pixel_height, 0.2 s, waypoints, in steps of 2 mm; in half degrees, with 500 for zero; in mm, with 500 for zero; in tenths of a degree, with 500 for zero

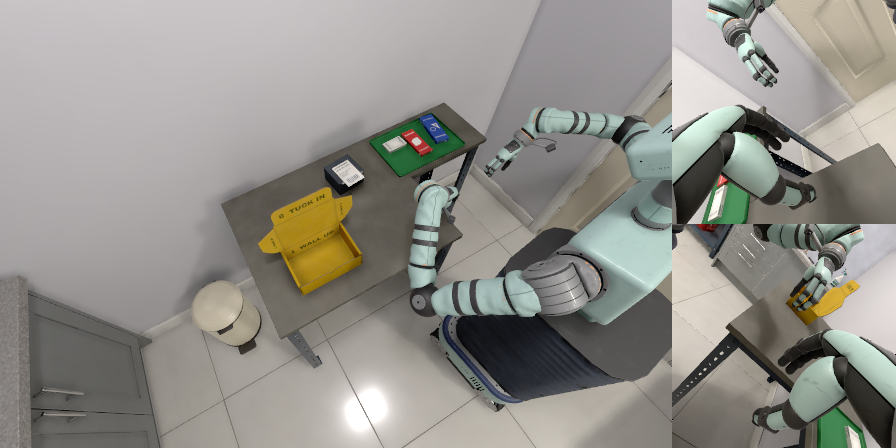R 500 910 759, -13 99 -6, -89 -14 -43, 52, tips 12 7 104, 18 71 106, 4 71 105. L 304 909 619, 9 99 10, -69 14 -71, 53, tips 13 -6 104, 18 -72 105, 3 -72 105. Base. Camera 1852, -6 85 53, 100 7 0

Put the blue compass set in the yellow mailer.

R496170471500500500501t500500500i500500500m500500500 L446205472500501501499t500500500i500500500m500500500 B506451505
